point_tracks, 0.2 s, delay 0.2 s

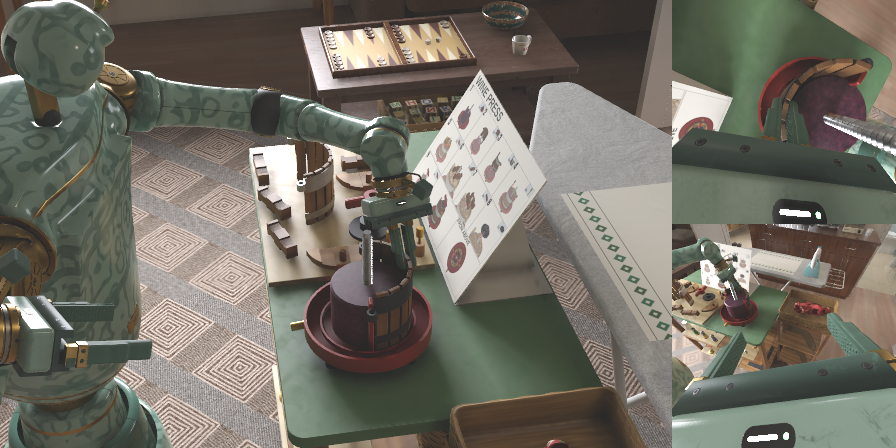R -244 121 1059, 83 4 56, 53 26 -80, 110. L 122 64 1626, 18 96 21, -92 24 -29, 8. Base. Camera 1172, -3 -80 -60
0: (11.9, 332.2, 0.992)
1: (100.9, 309.9, 1.112)
2: (140.7, 350.3, 1.007)
10: (393.3, 192.9, 1.601)
11: (397.8, 261.6, 1.622)
12: (412.4, 257.5, 1.630)
base: (0.000, 0.000, 0.000)

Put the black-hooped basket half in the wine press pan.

0: (11.5, 332.1, 0.992)
1: (100.6, 309.8, 1.112)
2: (140.4, 350.1, 1.007)
10: (392.8, 195.0, 1.604)
11: (399.4, 263.0, 1.626)
12: (409.8, 260.1, 1.632)
